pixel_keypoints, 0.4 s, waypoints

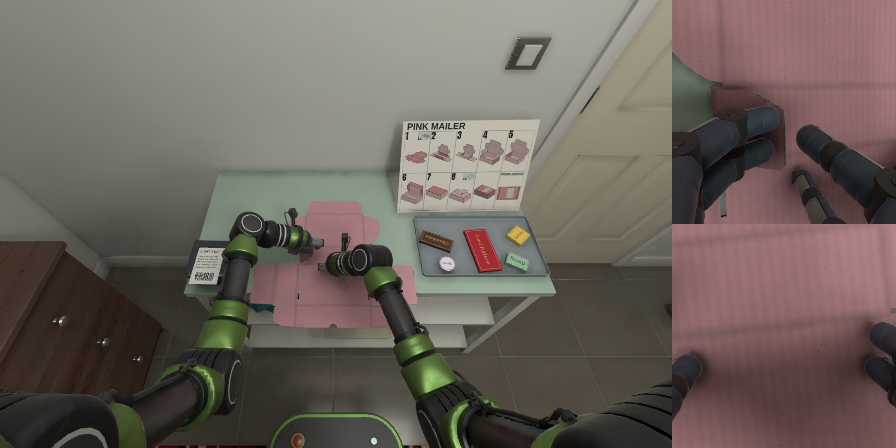R 22 133 974, 5 22 97, 100 0 -5, 104, tips 0 -62 146, 12 60 146, -12 59 147. L -74 68 972, 34 25 91, 94 -8 -32, 12, tips 0 17 146, 12 -12 146, -12 -13 146. Base. Head 0 54. Camera 891, 0 -58 -81

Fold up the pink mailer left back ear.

R505564513485570512529569510t500497499i500500501m500499501 L464529528487539524475540526t500500499i500497501m500499500 B501500500
